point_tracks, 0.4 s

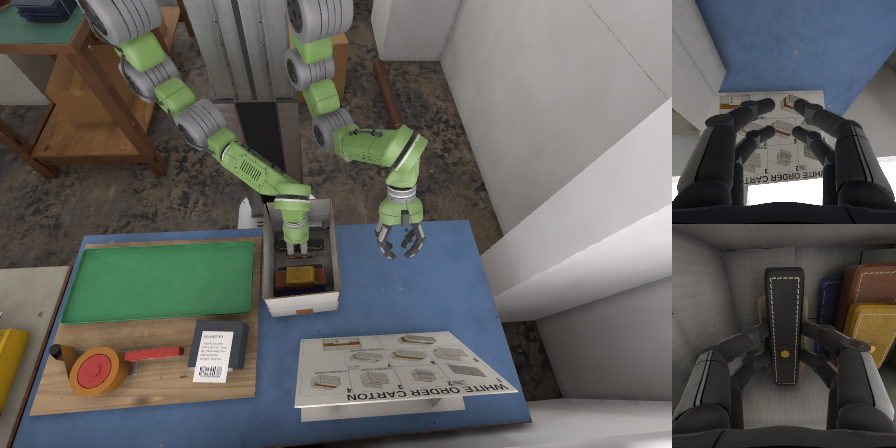R -113 60 928, -6 48 88, 8 88 -47, 31, tips 18 -22 146, 18 25 146, -18 25 146, -18 -23 146. L 151 60 751, 8 81 59, 100 -10 0, 20, tips 18 18 147, 18 -18 146, -18 -18 146, -18 18 146. Base. Camera 1713, 5 -47 -88
0: (294.9, 223.9, 0.823)
1: (296.9, 235.4, 0.940)
2: (297.3, 250.9, 0.916)
3: (0.018, -0.022, 0.146)
4: (0.018, 0.025, 0.146)
5: (-0.018, 0.025, 0.146)
6: (-0.018, -0.023, 0.146)
10: (399.6, 206.3, 0.680)
11: (405.8, 247.0, 0.751)
12: (389.4, 248.6, 0.751)
13: (0.018, 0.018, 0.147)
14: (0.018, -0.018, 0.146)
15: (-0.018, -0.018, 0.146)
16: (-0.018, 0.018, 0.146)
base: (0.000, 0.000, 0.000)

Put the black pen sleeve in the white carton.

0: (294.7, 224.1, 0.824)
1: (296.6, 234.7, 0.942)
2: (297.1, 251.9, 0.915)
3: (0.018, -0.026, 0.146)
4: (0.018, 0.028, 0.146)
5: (-0.018, 0.028, 0.146)
6: (-0.018, -0.026, 0.146)
10: (399.7, 206.3, 0.680)
11: (405.9, 247.0, 0.751)
12: (389.4, 248.7, 0.751)
13: (0.018, 0.018, 0.146)
16: (-0.018, 0.018, 0.147)
